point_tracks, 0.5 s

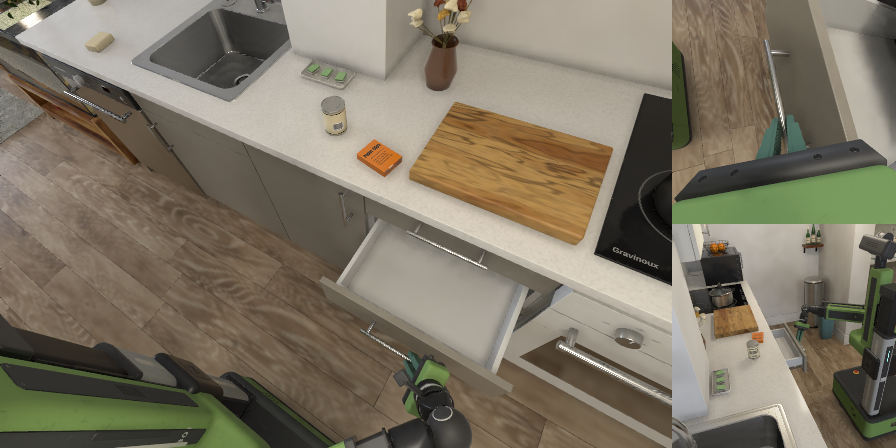R 184 334 817, -2 -6 100, 43 -90 -4, 12. Camera 1544, -11 -51 -85
0: (424.6, 386.3, 0.697)
1: (407.7, 365.3, 0.817)
2: (413.4, 353.8, 0.816)

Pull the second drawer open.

0: (419.6, 397.0, 0.689)
1: (400.4, 379.6, 0.810)
2: (411.1, 358.1, 0.808)
